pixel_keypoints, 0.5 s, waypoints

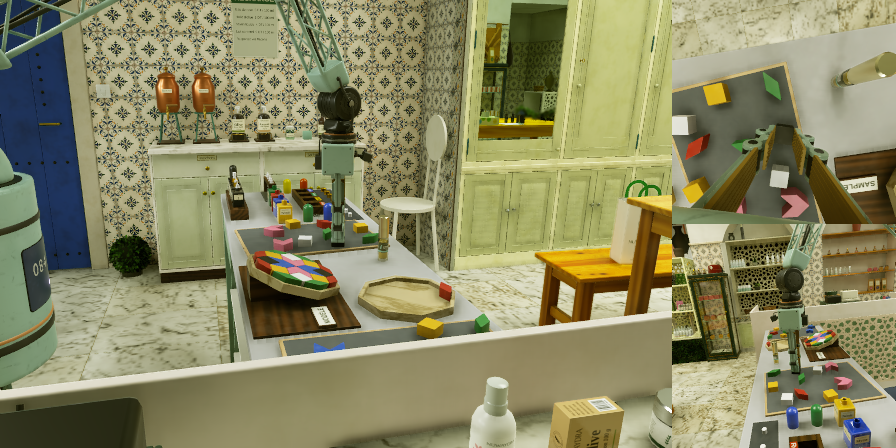R 6 20 1437, -1 96 27, -5 27 -96, 34. Camera 1204, 1 -96 -27

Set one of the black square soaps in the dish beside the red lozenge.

R503402483503467472502470494
